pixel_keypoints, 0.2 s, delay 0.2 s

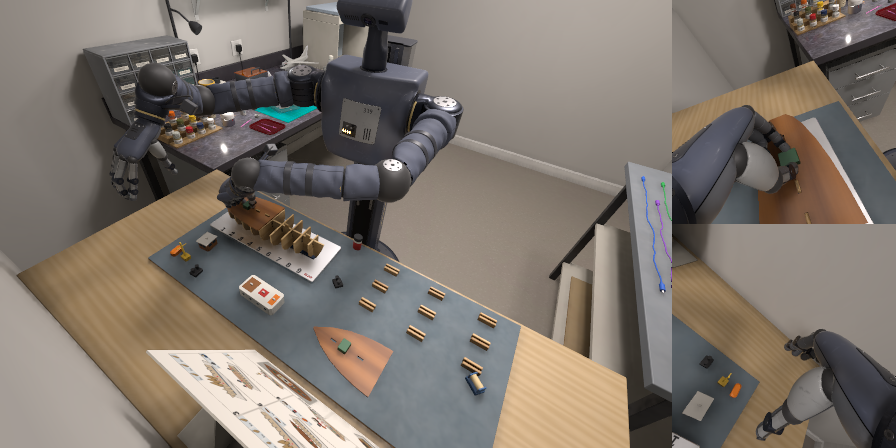R -429 -98 717, -6 74 67, -45 58 -67, 96, tips 15 -12 123, 21 106 124, 4 106 125, -13 107 122, -28 104 102. L -256 -61 881, 11 50 86, 87 37 -32, 7, tips 16 -31 124, 15 -61 125, 7 -45 62, -10 -42 56, -22 -42 51. Base. Camera 671, 6 -74 -67

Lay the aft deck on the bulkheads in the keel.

R298365500t500500500 L394428499416471498406465501t500504500i500496500m500500500r500501501l501500501 B500500500
